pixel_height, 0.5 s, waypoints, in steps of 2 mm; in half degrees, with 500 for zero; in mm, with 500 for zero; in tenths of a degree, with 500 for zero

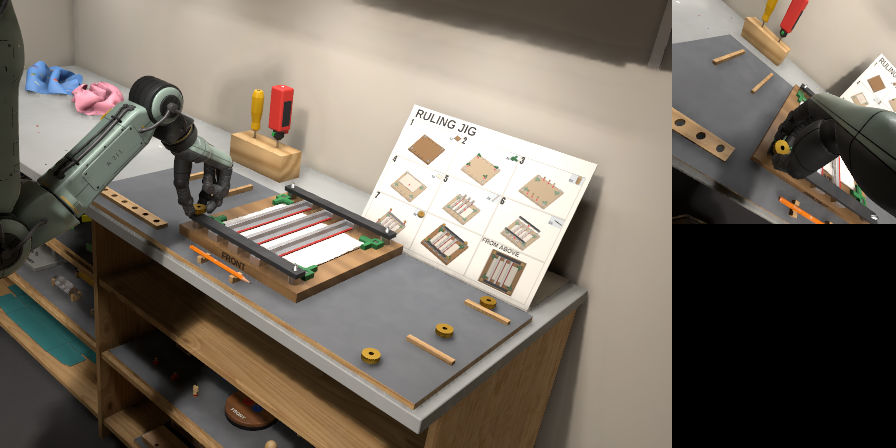R -204 566 1239, -2 100 -1, 63 2 77, 21, tips 19 36 148, 31 75 150, 8 77 150, -13 49 73. Base. Camera 1406, 5 42 91, 99 -12 0

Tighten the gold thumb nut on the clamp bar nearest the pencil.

R197204420499581499486t502510498i499492498m500494498r500502496 B500500500
